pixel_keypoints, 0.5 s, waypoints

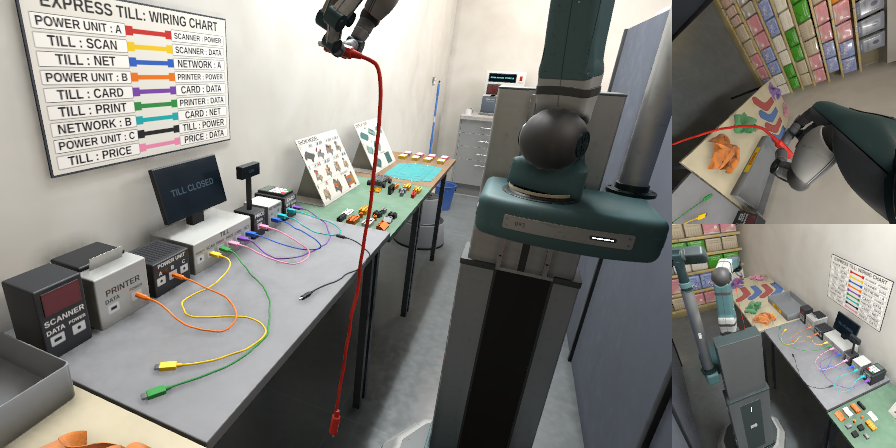R -3 -169 420, -46 79 41, -41 22 -89, 0, tips 18 35 106, 19 55 108, 7 46 62. Base. Camera 1343, 5 -93 -36

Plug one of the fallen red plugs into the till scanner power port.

R557103501499253496493250505t503514493i503486490m500500500 B502500500
